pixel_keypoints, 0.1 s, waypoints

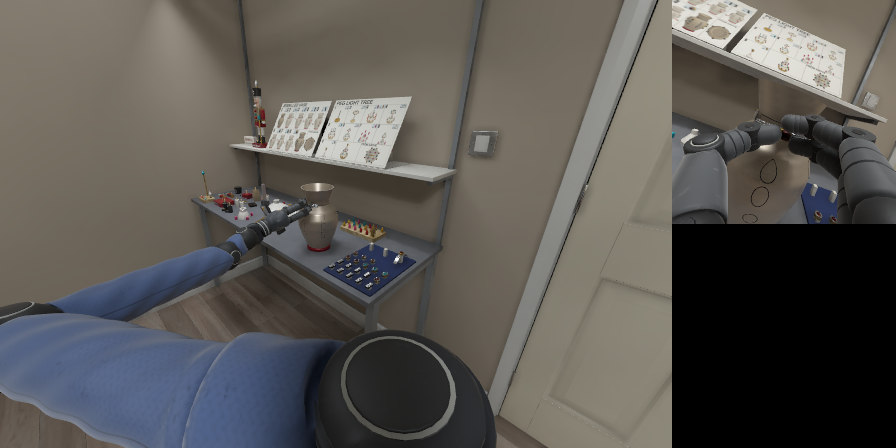R -126 -77 1006, 66 -48 58, 65 -2 -76, 3, tips 0 -15 159, 15 6 159, -15 16 161. Base. Head -72 22. Camera 1281, 0 -92 -38

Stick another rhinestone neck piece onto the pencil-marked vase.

R447488513469467509472467518t500504498i500500500m500496498 B500500500 E505501
